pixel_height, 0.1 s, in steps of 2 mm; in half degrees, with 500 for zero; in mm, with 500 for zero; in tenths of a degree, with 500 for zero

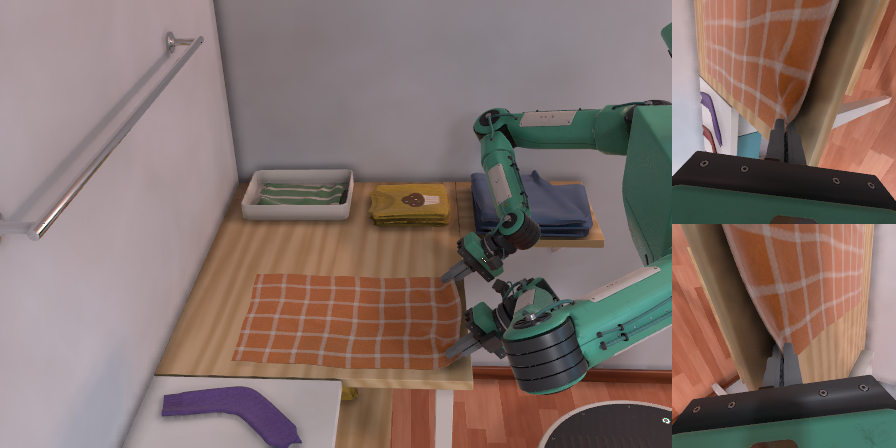R 208 1005 1402, -75 66 8, -66 -75 7, 2. L 186 1006 1141, -75 66 8, 66 75 -6, 2. Base. Camera 1807, -3 51 86, 100 6 0

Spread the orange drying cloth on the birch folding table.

R447278401500500499498 L453352401500500500499
